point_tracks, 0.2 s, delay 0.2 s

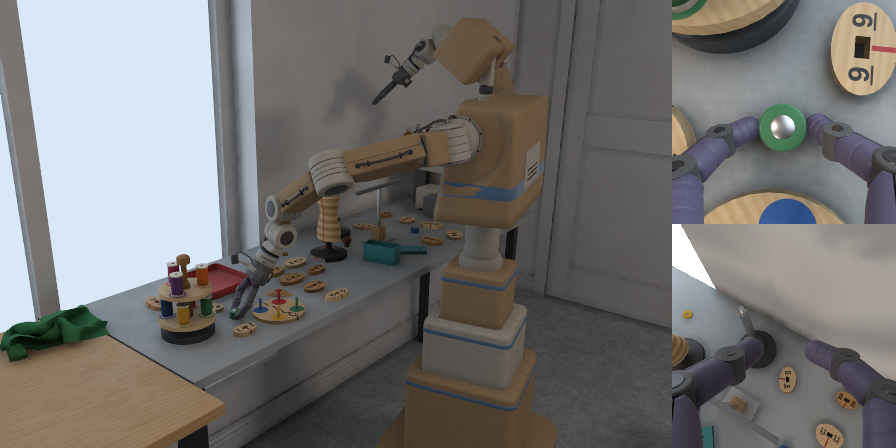R 144 -434 2200, -69 63 36, 22 -29 93, 28, tips 0 -23 146, 0 22 147. L -260 227 1636, -50 86 8, -34 -28 90, 29, tips 0 22 146, 0 -23 147. Base. Camera 721, 0 -95 -30
0: (400.7, 74.9, 2.157)
1: (374.8, 100.1, 2.177)
2: (377.0, 98.7, 2.222)
3: (0.000, -0.023, 0.146)
4: (0.000, 0.022, 0.147)
10: (257.9, 270.4, 1.627)
11: (233.6, 306.0, 1.658)
12: (237.3, 313.6, 1.614)
13: (0.000, 0.022, 0.146)
14: (0.000, -0.023, 0.147)
base: (0.000, 0.000, 0.000)

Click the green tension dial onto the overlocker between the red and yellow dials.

0: (400.7, 75.0, 2.157)
1: (374.7, 100.1, 2.177)
2: (377.0, 98.7, 2.223)
3: (0.000, -0.023, 0.147)
10: (257.8, 269.1, 1.625)
11: (234.3, 306.1, 1.649)
12: (236.5, 310.8, 1.622)
13: (0.000, 0.001, 0.137)
14: (0.000, 0.008, 0.132)
base: (0.000, 0.000, 0.001)
